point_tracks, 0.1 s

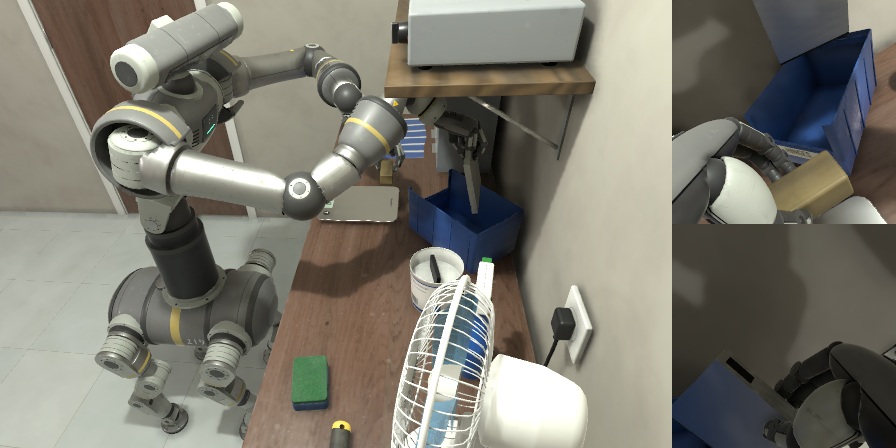R 287 -151 975, 31 79 52, 90 -6 -44, 7, tips 12 31 104, 20 51 105, 5 51 105, -9 36 47, -18 35 42. L 133 -149 1179, 5 92 39, -99 -2 17, 27, tips 13 -20 104, 20 -60 105, 5 -60 105, -8 -36 47, -18 -35 43. Camera 763, -8 -79 -61
0: (458.7, 101.4, 0.912)
1: (461.5, 154.1, 0.981)
2: (474.3, 152.5, 0.969)
3: (0.012, 0.031, 0.104)
4: (0.020, 0.051, 0.105)
5: (0.005, 0.051, 0.105)
6: (-0.009, 0.036, 0.047)
7: (-0.018, 0.035, 0.042)
10: (385.3, 119.6, 1.132)
11: (376.7, 166.0, 1.183)
12: (394.7, 165.9, 1.175)
13: (0.013, -0.020, 0.104)
14: (0.020, -0.060, 0.105)
15: (0.005, -0.060, 0.105)
16: (-0.008, -0.036, 0.047)
17: (-0.018, -0.035, 0.043)

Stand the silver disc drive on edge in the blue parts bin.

0: (461.3, 101.0, 0.913)
1: (466.0, 153.6, 0.979)
2: (475.5, 152.5, 0.970)
3: (0.014, 0.055, 0.093)
4: (0.017, 0.039, 0.100)
5: (0.005, 0.039, 0.099)
6: (-0.009, 0.036, 0.046)
7: (-0.018, 0.034, 0.043)
10: (385.2, 119.6, 1.132)
11: (379.5, 166.0, 1.181)
12: (391.6, 165.9, 1.176)
13: (0.015, -0.040, 0.098)
14: (0.019, -0.051, 0.103)
15: (0.005, -0.050, 0.103)
16: (-0.009, -0.035, 0.047)
